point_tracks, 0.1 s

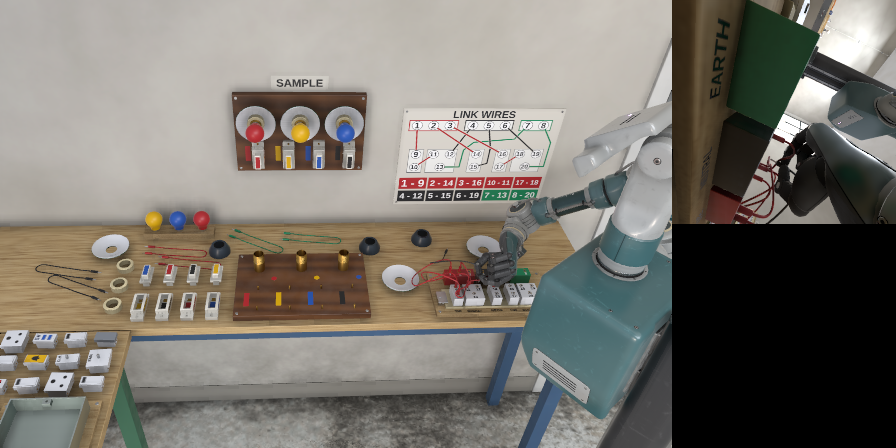R 342 128 1435, -92 38 -9, 32 58 -75, 0, tips 17 39 106, 19 52 108, 6 45 62, -11 43 56, -22 42 51. Base. Camera 1916, 3 -78 -63
0: (519.5, 256.7, 1.447)
1: (473.6, 273.1, 1.443)
2: (477.7, 278.4, 1.428)
3: (0.017, 0.039, 0.106)
4: (0.019, 0.052, 0.108)
5: (0.006, 0.045, 0.062)
6: (-0.011, 0.043, 0.056)
7: (-0.022, 0.042, 0.051)
base: (0.000, 0.000, 0.000)

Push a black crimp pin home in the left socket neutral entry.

0: (519.5, 260.6, 1.456)
1: (473.6, 274.5, 1.447)
2: (477.6, 279.8, 1.432)
3: (0.022, 0.064, 0.086)
4: (0.025, 0.027, 0.086)
5: (0.006, 0.045, 0.063)
